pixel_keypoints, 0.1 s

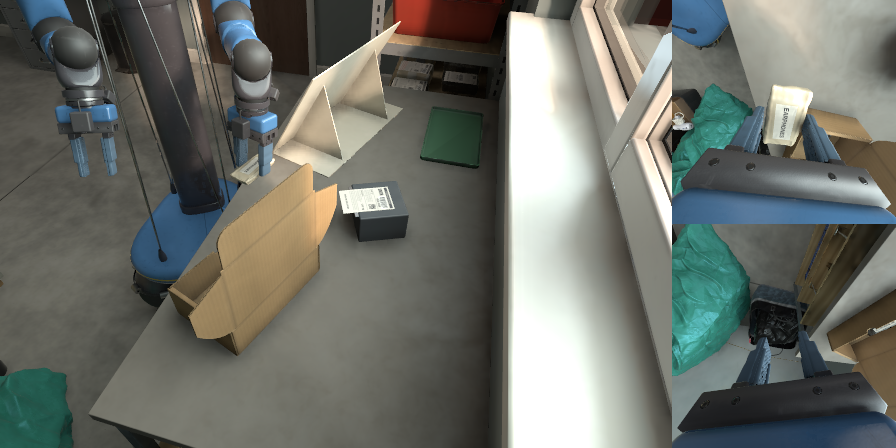R -473 -109 876, 1 94 33, 98 -7 17, 40. L -181 -131 965, -10 80 59, 85 38 -38, 54. Base. Camera 738, 0 -71 -71

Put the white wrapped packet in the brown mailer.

R251325499246419500279417500 L416333499429418501405403498 B532453556
